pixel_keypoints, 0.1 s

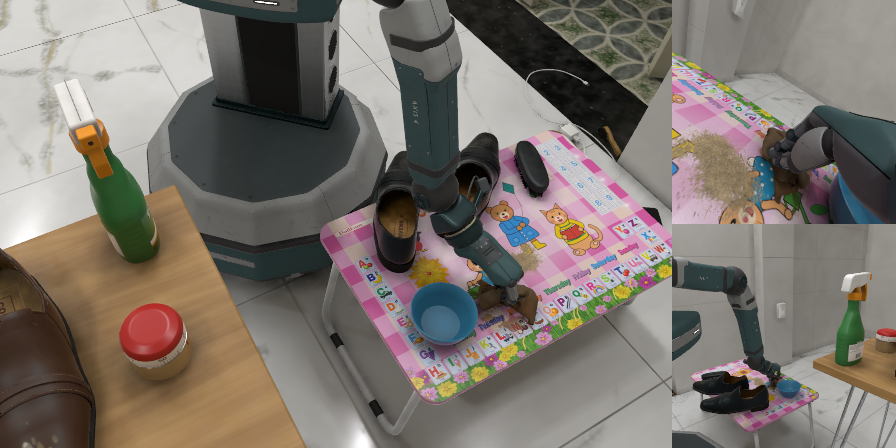R 300 117 1038, 32 59 74, 53 54 -66, 0, tips 13 41 125, 25 45 124, 4 51 125. Camera 1202, 0 -60 -80

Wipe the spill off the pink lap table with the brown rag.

R645534506650586505658595505t504522491i495491496m500493497
